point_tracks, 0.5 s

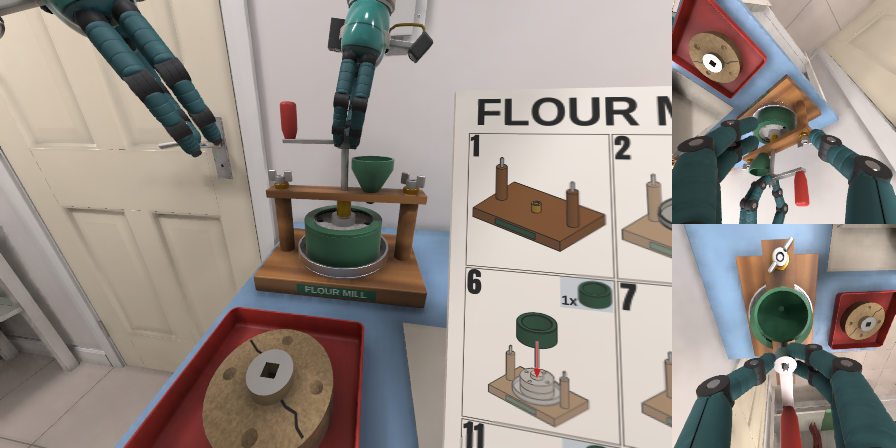R 18 -130 332, -16 91 38, -14 36 -92, 13, tips 0 -17 144, 12 11 146, -12 15 146. L -154 -99 241, 35 72 60, -59 -33 74, 55, tips 0 36 146, 12 -36 147, -12 -36 146. Base. Head -14 24. Camera 1064, 0 -91 -41
0: (364.5, 35.8, 0.286)
1: (348.1, 135.2, 0.347)
2: (346.2, 135.1, 0.317)
3: (0.000, -0.017, 0.144)
4: (0.012, 0.011, 0.146)
5: (-0.012, 0.015, 0.146)
10: (75.0, -23.1, 0.169)
11: (187.8, 130.3, 0.268)
12: (195.9, 132.3, 0.213)
13: (0.000, 0.036, 0.146)
14: (0.012, -0.036, 0.147)
15: (-0.012, -0.036, 0.146)
base: (0.000, 0.000, 0.000)
head: (-0.250, 0.420)

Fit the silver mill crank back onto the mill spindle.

0: (364.4, 36.9, 0.287)
1: (347.9, 136.1, 0.347)
2: (346.0, 136.1, 0.318)
3: (0.000, -0.018, 0.144)
4: (0.012, 0.012, 0.146)
10: (74.9, -23.3, 0.169)
11: (187.7, 130.2, 0.268)
12: (195.8, 132.2, 0.213)
13: (0.000, 0.037, 0.146)
